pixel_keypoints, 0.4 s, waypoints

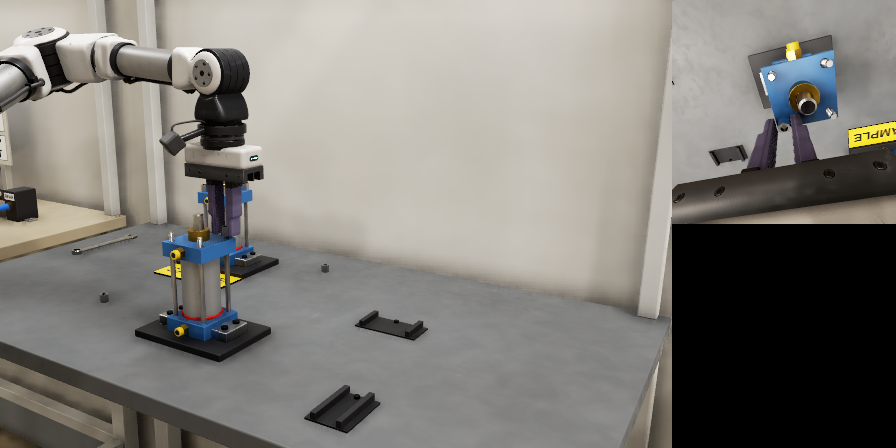R -164 3 1024, 0 97 25, -85 -13 51, 18. Base. Camera 430, 0 -97 -25

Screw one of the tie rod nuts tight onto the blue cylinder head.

R387382500397500514383502487 B500500500
